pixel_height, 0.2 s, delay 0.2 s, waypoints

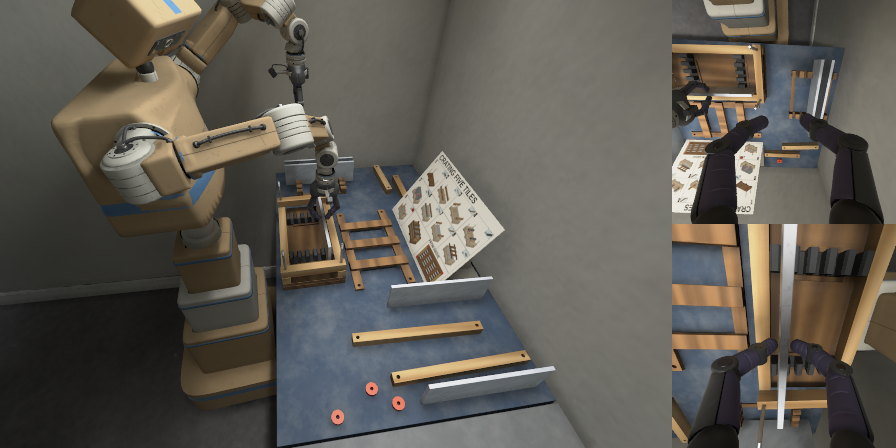R -31 685 788, -5 100 0, -98 -5 -17, 14, tips 0 -16 146, 0 15 146. L -117 427 1037, 0 100 0, -23 0 97, 36, tips 0 27 146, 0 -26 146. Base. Camera 821, 1 68 74, 100 -2 0

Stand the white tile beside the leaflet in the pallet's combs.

R322205178500500501499t500501500i500500500 L298109394500499500500i500500500
